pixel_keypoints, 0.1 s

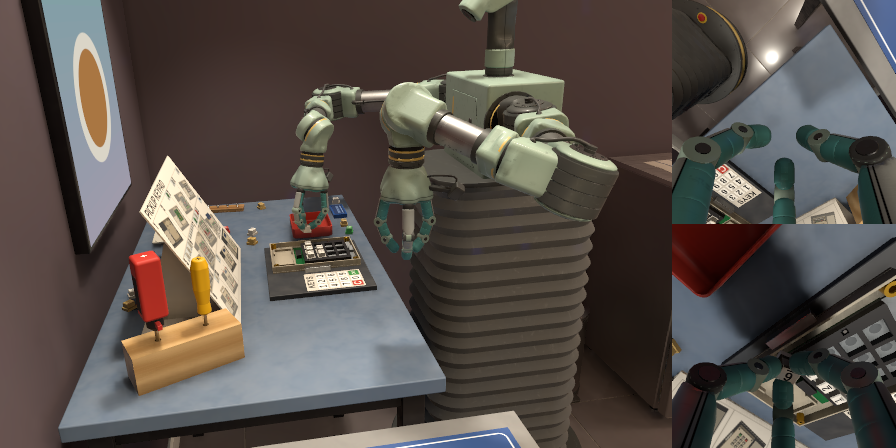R -78 -1 1465, -11 97 20, 49 23 -84, 10, tips 0 -11 144, 13 6 145, -12 6 145. L 123 40 1011, 4 93 36, -3 36 -93, 25, tips 0 20 147, 18 -10 147, -18 -10 147. Base. Camera 1446, -4 -94 -35

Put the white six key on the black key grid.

R486432480478501477480504481t500508496i482493490m518496490 L569435500569539503567526498t500500500i500500500m501500500 B500500500
